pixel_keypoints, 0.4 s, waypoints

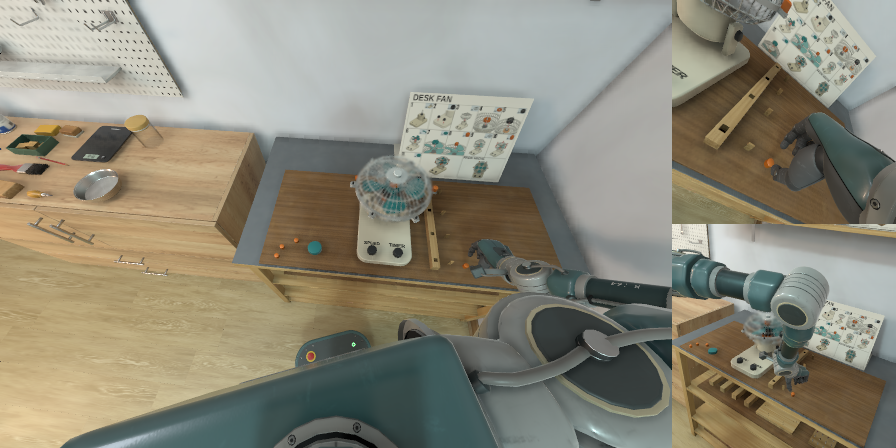R 420 113 691, 3 44 90, 11 -89 43, 16, tips 15 25 124, 15 68 125, 6 44 74, -10 40 66, -22 39 60. Base. Head -14 60. Camera 724, 0 -50 -87

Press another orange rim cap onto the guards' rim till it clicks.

R658535503635565499633545505t500499500i499499500m500500500l500500500 B500500500
